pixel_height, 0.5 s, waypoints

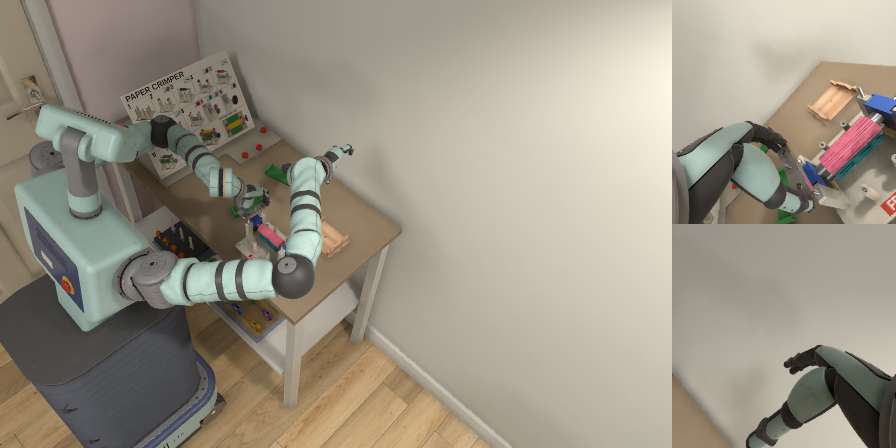R 100 1050 1044, 28 88 39, 51 -48 72, 81, tips 13 -10 103, 18 89 104, 3 90 105. L -125 1219 1013, 0 100 0, -68 0 -73, 67, tips 13 -2 105, 20 -82 105, 5 -82 106. Base. Camera 1363, 7 78 62, 100 -9 0

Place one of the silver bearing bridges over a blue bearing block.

R336165313499501500500i500500500 L254209142502500502486t501486500i499509501m500506500
